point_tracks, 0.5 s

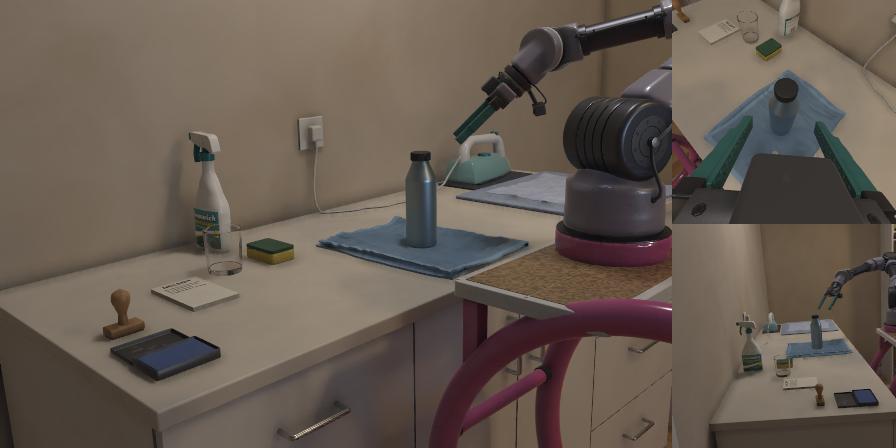R 267 -190 1546, -68 69 26, 11 -25 96, 80. Camera 456, -4 -97 -25
0: (501.1, 93.0, 1.515)
1: (461.1, 137.3, 1.498)
2: (458.5, 131.2, 1.594)

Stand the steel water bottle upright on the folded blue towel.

done
